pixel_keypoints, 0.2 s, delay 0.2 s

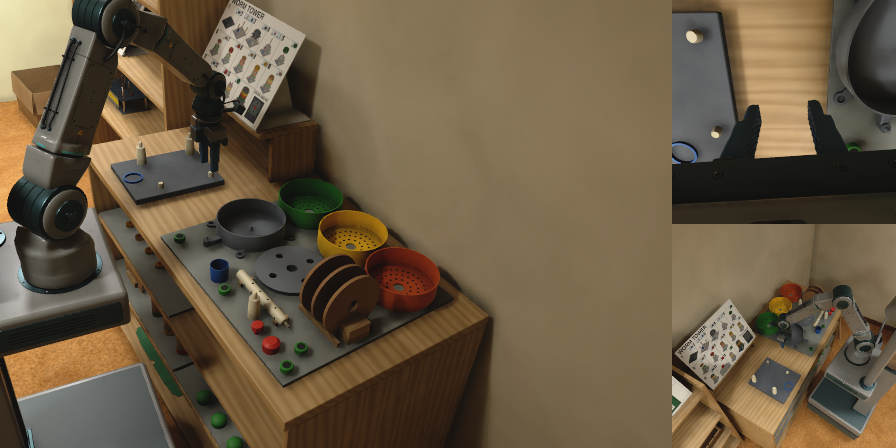R -339 -164 1580, -11 81 57, 63 51 -59, 44. Camera 942, 11 -82 -57

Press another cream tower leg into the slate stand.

R382379450375433453389449453
